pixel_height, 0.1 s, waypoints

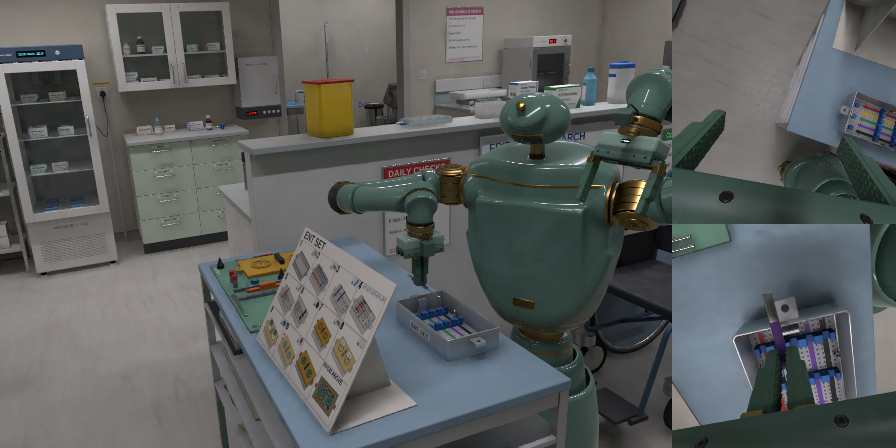R 185 572 1365, -1 100 1, 93 0 38, 7. L 481 290 1015, -39 90 -22, -50 -1 87, 110. Base. Camera 679, -1 29 96, 100 5 0

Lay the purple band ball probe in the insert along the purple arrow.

R444297076499499499493 L609200389500500500500 B500500501
